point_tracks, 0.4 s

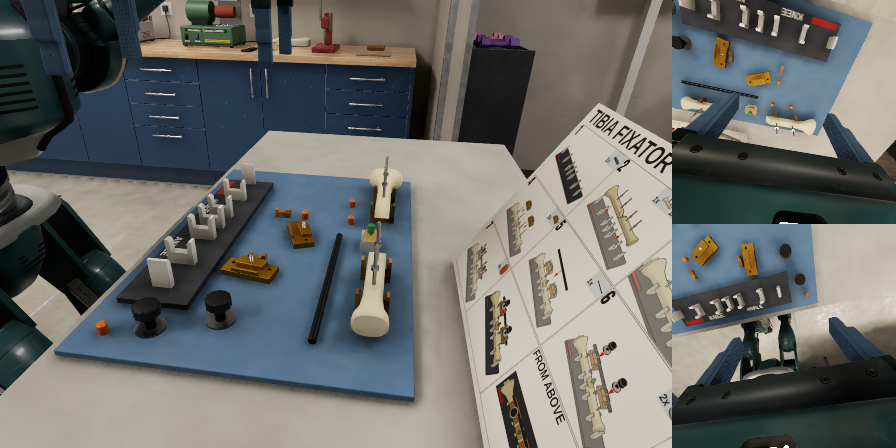R -246 -176 443, -2 88 47, -14 47 -87, 110. L -95 -275 682, -2 88 47, 14 -47 87, 110. Base. Camera 1225, 2 -88 -47
0: (64.7, -90.2, 0.386)
1: (131.8, 45.7, 0.500)
2: (52.0, 61.0, 0.386)
10: (271.5, -38.6, 0.625)
11: (285.0, 45.5, 0.738)
12: (263.6, 54.8, 0.625)
base: (0.000, 0.000, 0.000)

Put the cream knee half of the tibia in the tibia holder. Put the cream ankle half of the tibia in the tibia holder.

0: (61.4, -91.5, 0.386)
1: (129.5, 44.9, 0.499)
2: (49.0, 59.9, 0.386)
10: (269.5, -39.7, 0.624)
11: (283.6, 44.7, 0.738)
12: (261.9, 53.9, 0.624)
base: (0.009, 0.001, -0.012)
